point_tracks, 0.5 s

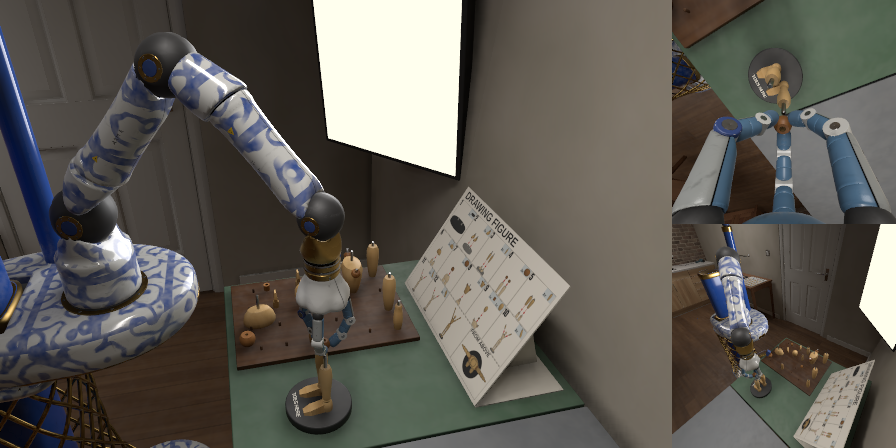R -20 208 945, 2 87 49, 75 32 -59, 14, tips 0 -15 146, 12 7 146, -14 8 145. Base. Camera 828, -2 -87 -49
0: (321.9, 285.2, 0.886)
1: (316.8, 336.3, 0.955)
2: (331.0, 344.9, 0.935)
3: (0.000, -0.015, 0.146)
4: (0.012, 0.007, 0.146)
5: (-0.014, 0.008, 0.145)
base: (0.000, 0.000, 0.000)

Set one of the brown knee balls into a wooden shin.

0: (322.4, 289.9, 0.891)
1: (320.2, 342.2, 0.955)
2: (328.4, 347.2, 0.944)
3: (0.000, -0.006, 0.142)
4: (0.001, 0.001, 0.140)
5: (-0.002, 0.001, 0.139)
